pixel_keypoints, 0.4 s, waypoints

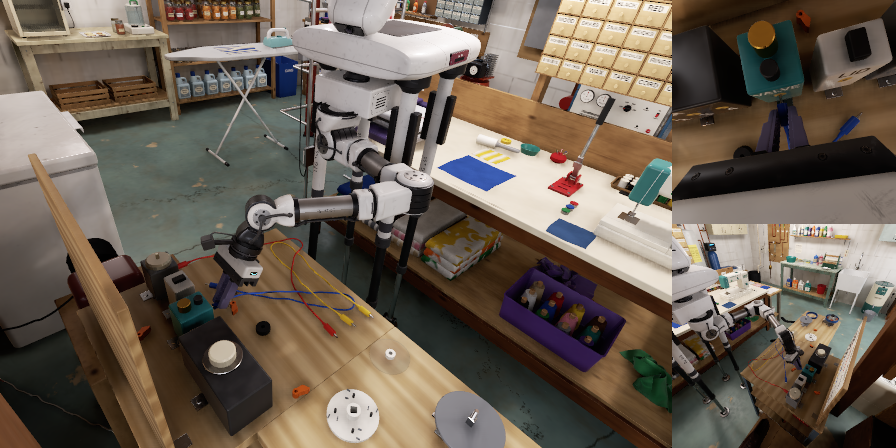R -257 171 852, -44 87 21, -67 -47 57, 13. Base. Camera 710, 9 -81 -58

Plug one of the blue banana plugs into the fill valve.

R404545497386617502382610493
